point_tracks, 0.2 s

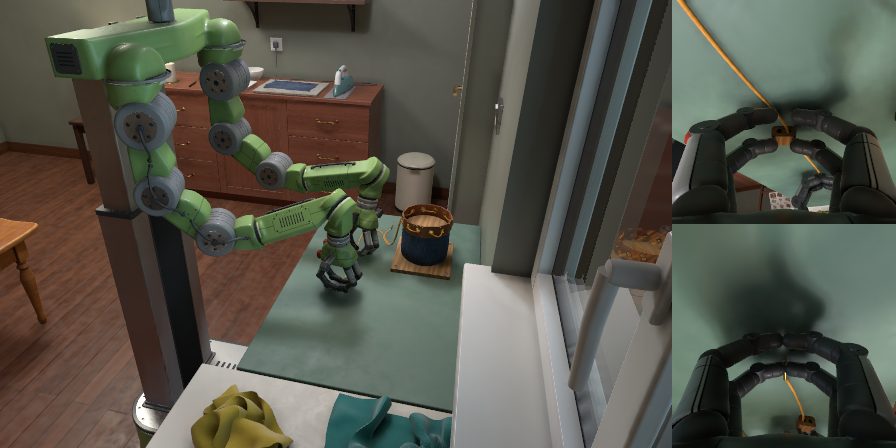R 10 174 1388, 2 85 52, -90 -21 38, 0, tips 19 -8 130, 18 6 130, -18 8 131, -18 -7 131. L 59 90 1531, -19 94 29, 72 34 -60, 12, tips 18 14 130, 18 -14 131, -18 -14 130, -18 15 130. Base. Camera 1638, 0 -87 -49
0: (337.8, 250.2, 1.325)
1: (342.1, 287.2, 1.384)
2: (335.5, 285.3, 1.392)
3: (0.019, -0.008, 0.130)
4: (0.018, 0.006, 0.130)
5: (-0.018, 0.008, 0.131)
6: (-0.018, -0.007, 0.131)
10: (362.8, 215.3, 1.496)
11: (358.6, 254.6, 1.522)
12: (350.6, 250.6, 1.541)
13: (0.018, 0.014, 0.130)
14: (0.018, -0.014, 0.131)
15: (-0.018, -0.014, 0.130)
16: (-0.018, 0.015, 0.130)
base: (0.000, 0.000, 0.000)

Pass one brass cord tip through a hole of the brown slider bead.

0: (336.5, 257.6, 1.296)
1: (340.5, 295.3, 1.353)
2: (333.4, 293.7, 1.360)
3: (0.019, -0.007, 0.129)
4: (0.018, 0.006, 0.129)
5: (-0.018, 0.005, 0.129)
6: (-0.018, -0.003, 0.128)
10: (362.6, 215.8, 1.497)
11: (358.4, 255.0, 1.523)
12: (350.5, 251.1, 1.542)
13: (0.018, 0.014, 0.131)
15: (-0.018, -0.016, 0.132)
16: (-0.018, 0.016, 0.131)
